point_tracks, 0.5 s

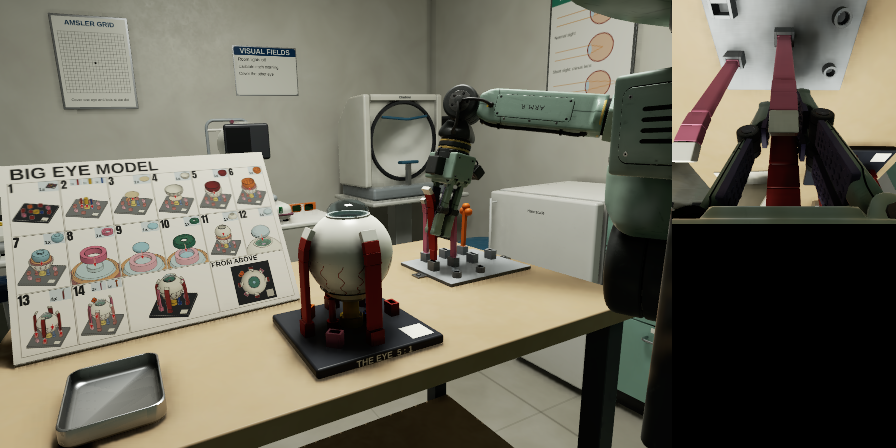R 205 4 855, -20 98 8, 42 16 -89, 21. Base. Camera 282, -4 -98 -20
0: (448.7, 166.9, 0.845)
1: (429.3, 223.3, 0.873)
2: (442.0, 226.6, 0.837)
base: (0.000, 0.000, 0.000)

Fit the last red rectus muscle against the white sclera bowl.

0: (443.5, 153.6, 0.794)
1: (423.3, 214.0, 0.818)
2: (434.1, 216.6, 0.788)
